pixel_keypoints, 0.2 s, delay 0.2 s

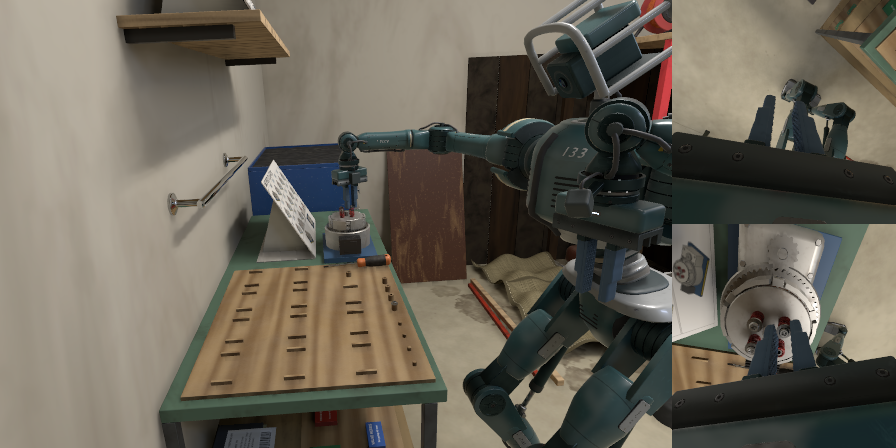R 50 -66 1459, 6 95 30, 88 -19 43, 16. L 341 83 572, 6 95 30, -44 -25 86, 21. Base. Camera 536, -5 -95 -30

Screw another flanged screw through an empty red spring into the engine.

R512417500510469509517470490 B500500500
